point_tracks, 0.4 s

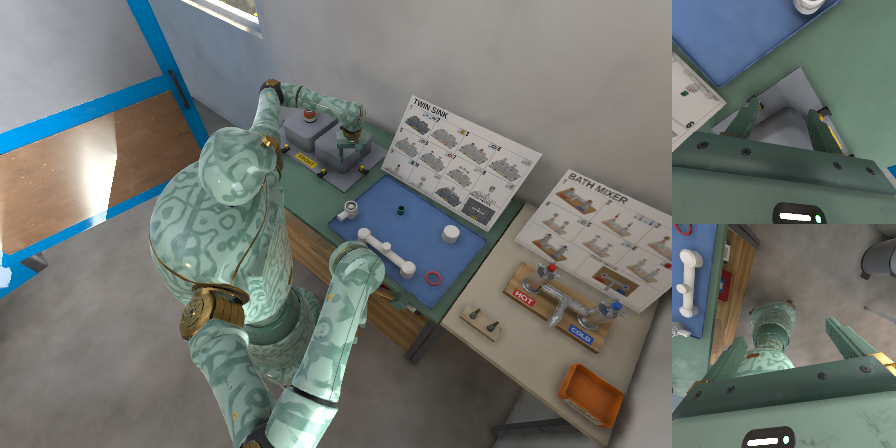R 39 190 699, 3 56 83, -10 82 -56, 110. L 61 -258 1265, 2 56 82, -100 2 1, 65. Base. Camera 1067, -3 -56 -83
0: (354.2, 288.7, 0.600)
1: (354.7, 282.7, 0.735)
2: (350.9, 341.1, 0.663)
10: (351.1, 133.4, 1.166)
11: (339.6, 157.9, 1.265)
12: (361.2, 157.4, 1.264)
base: (0.000, 0.000, 0.000)

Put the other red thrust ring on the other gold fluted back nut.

10: (368.8, 156.9, 1.120)
11: (355.6, 181.0, 1.218)
12: (377.8, 179.4, 1.220)
